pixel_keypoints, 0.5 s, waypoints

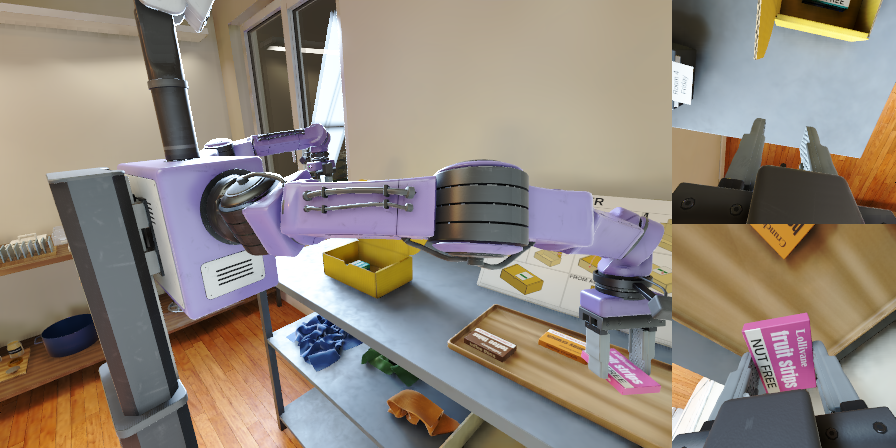R 453 227 519, 8 99 12, 100 -7 -2, 55. L -41 -111 1207, 12 97 24, -77 24 -60, 38. Base. Camera 469, -8 -96 -27

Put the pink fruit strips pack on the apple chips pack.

R660529759646617749673607778 L484406500 B500500500
